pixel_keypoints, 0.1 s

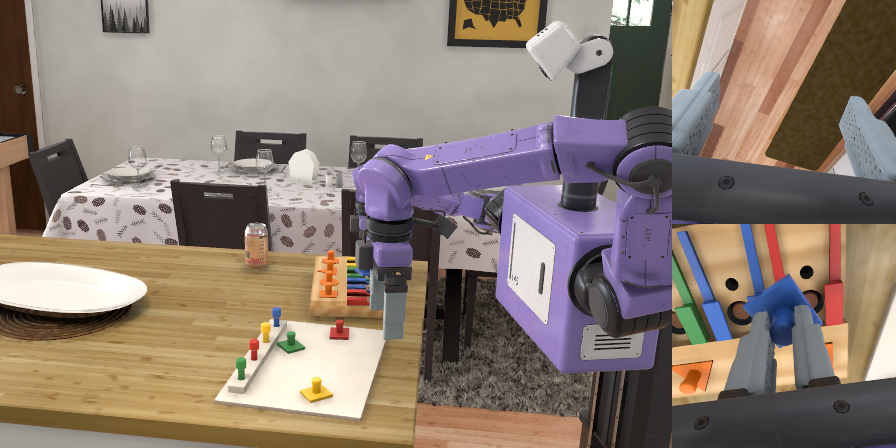R 79 92 1875, -2 96 28, 1 28 -96, 18. L 74 135 1118, -2 96 29, 13 29 -95, 94. Base. Camera 757, 2 -96 -29

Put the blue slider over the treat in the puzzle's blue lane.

R542484518541551513540554523 L552520500557660500541613500 B500500500
